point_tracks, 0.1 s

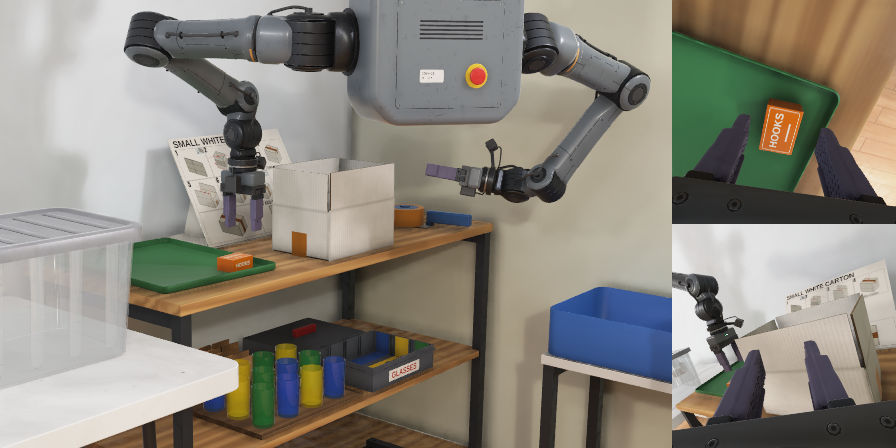R 234 -131 2535, -97 -18 16, 17 -2 99, 40. L -213 -1 2389, -1 98 19, 83 11 -54, 65. Base. Camera 551, 1 -98 -19
0: (479.6, 178.0, 2.515)
1: (429.8, 168.9, 2.505)
2: (431.8, 169.7, 2.564)
10: (241.9, 170.8, 2.366)
11: (256.9, 224.7, 2.366)
12: (227.9, 220.5, 2.412)
base: (0.000, 0.000, 0.000)

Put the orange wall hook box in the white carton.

0: (479.5, 178.0, 2.515)
1: (429.8, 168.9, 2.505)
2: (431.8, 169.7, 2.564)
10: (240.0, 174.6, 2.363)
11: (254.8, 228.5, 2.362)
12: (226.1, 224.2, 2.409)
